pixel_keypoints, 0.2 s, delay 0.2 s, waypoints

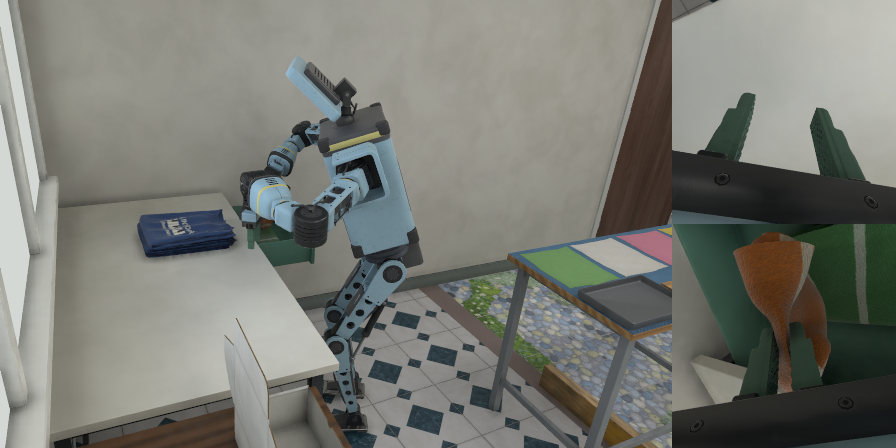R -331 -86 2456, -27 56 78, 33 82 -48, 11. L -271 57 1780, -6 91 40, -16 39 -91, 49. Base. Camera 1769, 6 -91 -40

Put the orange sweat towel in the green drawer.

R432450498427471497428476499 L418474500414531500421518500 B500500500
